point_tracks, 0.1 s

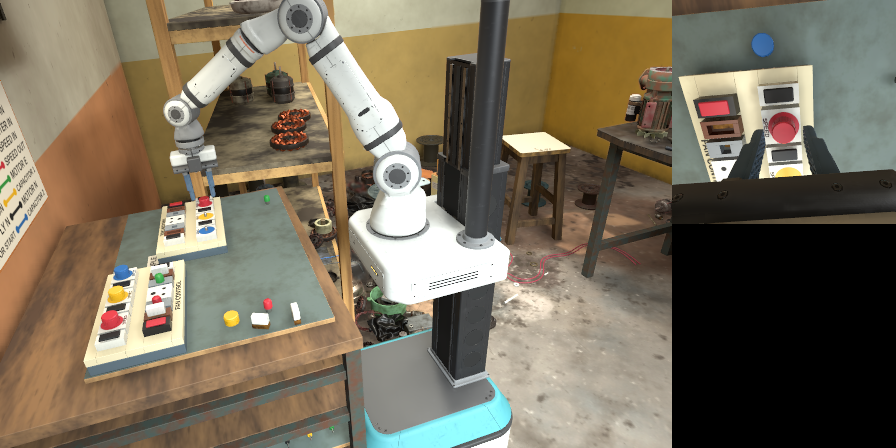R -357 -82 1208, 8 88 48, 96 -20 21, 41. Base. Camera 566, -7 -88 -47
0: (191.1, 149.6, 1.151)
1: (190.0, 194.5, 1.201)
2: (213.2, 190.2, 1.214)
base: (0.000, 0.000, 0.000)

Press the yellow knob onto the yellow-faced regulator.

0: (190.6, 148.0, 1.124)
1: (189.5, 194.4, 1.172)
2: (213.1, 189.3, 1.189)
